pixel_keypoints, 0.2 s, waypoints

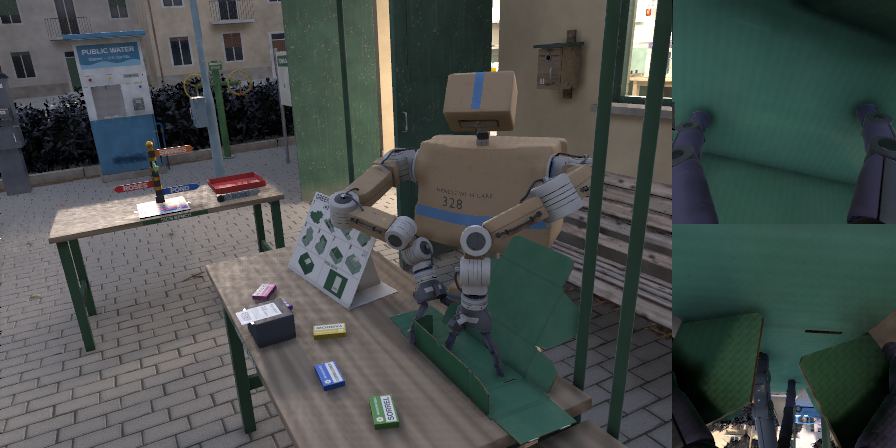R 290 296 1358, 27 93 -24, 92 -18 34, 126, tips 0 -94 132, 0 91 136. L 336 330 1246, 7 94 33, -65 -21 73, 126, tips 0 73 147, 0 -75 146. Base. Camera 800, -8 -94 -33

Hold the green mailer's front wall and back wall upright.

R595599493583675495631654490t500504503i500485508 L635639507613686504659720510t500495502i500522506 B500500500
